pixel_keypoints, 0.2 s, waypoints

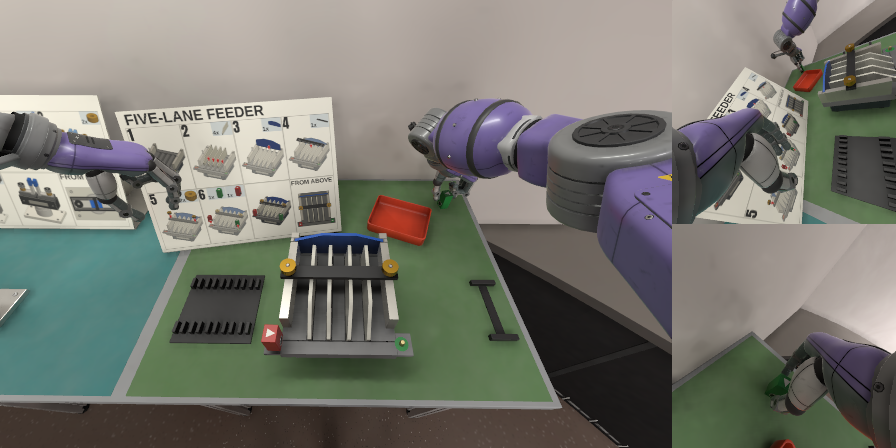R 288 -76 670, 0 65 76, 99 -12 10, 19, tips 15 23 125, 15 71 125, 6 44 74, -10 41 66. L -299 -28 422, 0 64 77, -77 48 -41, 35, tips 15 -21 124, 24 -72 126, 6 -72 125, -10 -40 66. Base. Head 0 50. Camera 503, 0 -64 -76

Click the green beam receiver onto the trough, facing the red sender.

R626397500603457501614454499t500506500i500495500m500500500r500500500 L270377500300486498338461503t500500500i501500500m500499500r500500499 B499500500
